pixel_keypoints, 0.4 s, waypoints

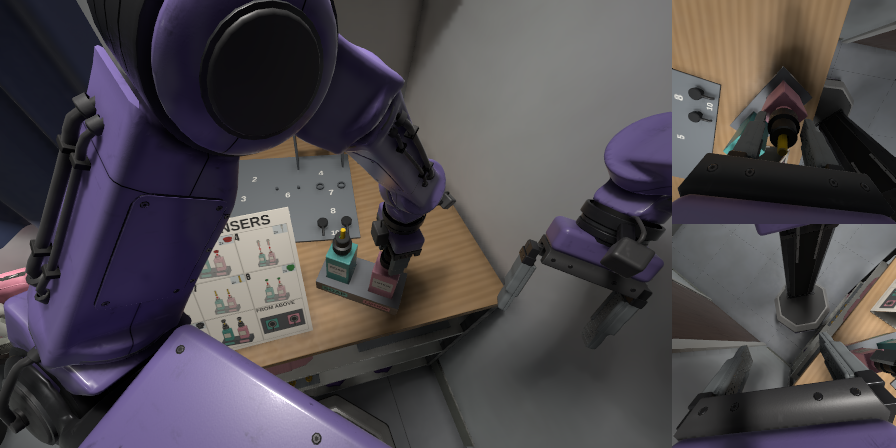R 274 118 393, -22 86 46, -89 -37 27, 94. L 110 65 606, 0 59 81, 24 78 -57, 49. Base. Head 28 54. Camera 699, 0 -59 -81

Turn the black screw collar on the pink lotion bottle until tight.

L564494500558565507550530493 B500500500
